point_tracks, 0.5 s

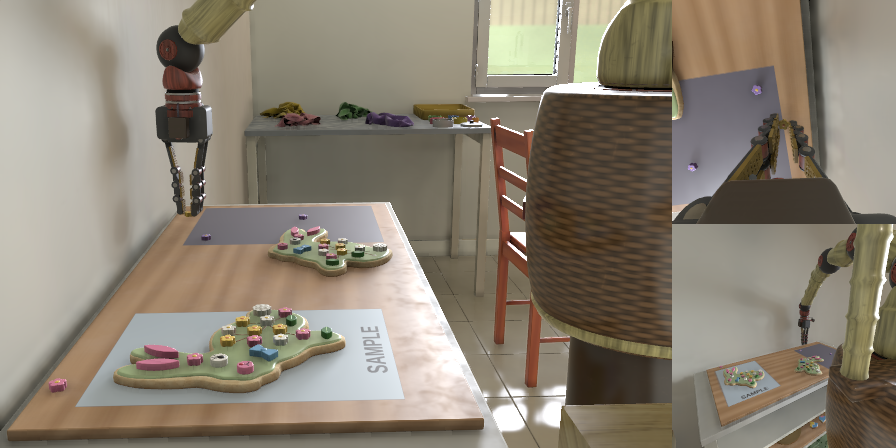R -273 -38 1294, 0 97 26, -100 -2 7, 15. Base. Camera 353, -1 -97 -25
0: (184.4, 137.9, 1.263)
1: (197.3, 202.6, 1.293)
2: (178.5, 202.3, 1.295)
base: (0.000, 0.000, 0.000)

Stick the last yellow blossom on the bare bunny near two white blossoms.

0: (237.3, 136.3, 1.211)
1: (248.1, 203.4, 1.244)
2: (231.3, 204.0, 1.239)
